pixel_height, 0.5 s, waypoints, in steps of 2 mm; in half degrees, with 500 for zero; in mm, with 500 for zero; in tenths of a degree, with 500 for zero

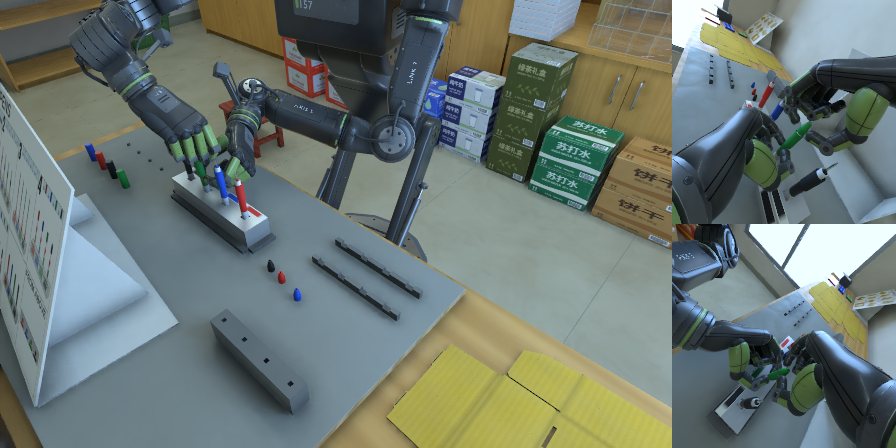R -254 419 650, 2 100 4, 89 0 -45, 7, tips 18 31 107, 18 63 108, 6 43 74, -9 40 65, -22 40 59. L -257 463 650, -70 39 -59, -64 0 77, 1, tips 18 -35 106, 19 -56 108, 6 -46 62, -10 -43 56, -22 -42 50. Base. Camera 1361, -2 66 75, 100 3 0

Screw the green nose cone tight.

R197160471497422497495t500501500i501492500m500500499r500500499l500500499 L200181449500500500499t502490495i503512492m500500500r500500500l500500500 B500500500
